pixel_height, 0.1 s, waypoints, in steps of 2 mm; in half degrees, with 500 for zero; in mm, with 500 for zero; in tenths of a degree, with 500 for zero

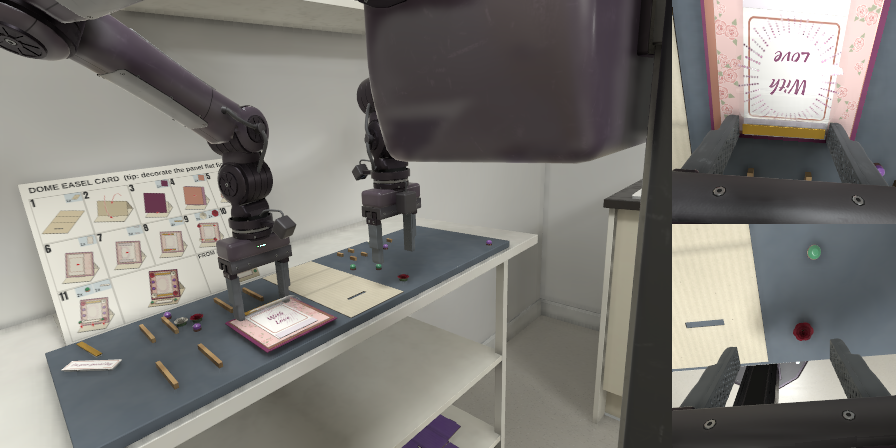R 90 239 724, 0 100 0, 76 0 65, 78. L -148 282 627, 0 100 0, -76 0 -65, 76. Base. Camera 1221, -2 24 97, 100 8 0

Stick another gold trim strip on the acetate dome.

R393249491500499500500 L259286485499499500500 B500500500
